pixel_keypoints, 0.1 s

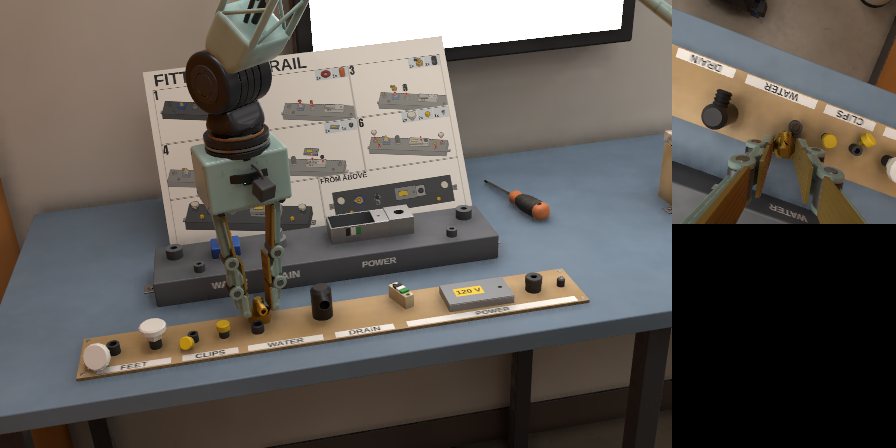R -118 108 1213, 7 89 45, -92 23 -32, 31. Base. Camera 677, -6 -89 -45

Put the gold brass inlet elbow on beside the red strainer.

R412499500430602497412609503 B500500500
